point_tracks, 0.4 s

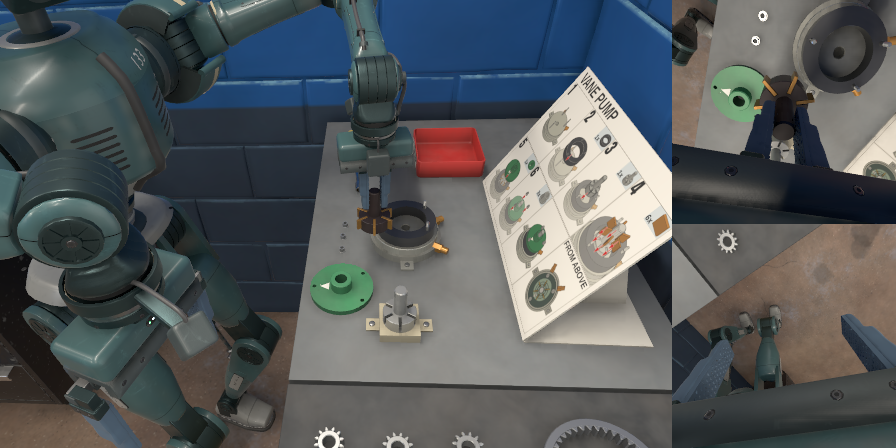R -157 147 440, 6 75 66, -37 63 -69, 110. L 64 -41 778, 5 76 65, 99 -10 4, 20. Base. Camera 636, -6 -75 -66
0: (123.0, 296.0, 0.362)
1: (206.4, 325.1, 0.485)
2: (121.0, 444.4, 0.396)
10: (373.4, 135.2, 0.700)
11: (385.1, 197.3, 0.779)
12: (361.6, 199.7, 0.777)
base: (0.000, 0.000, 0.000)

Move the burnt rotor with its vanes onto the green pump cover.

0: (122.4, 296.5, 0.362)
1: (206.0, 325.4, 0.485)
2: (120.6, 444.7, 0.396)
10: (337.5, 175.9, 0.683)
11: (347.5, 236.0, 0.761)
12: (334.6, 237.3, 0.760)
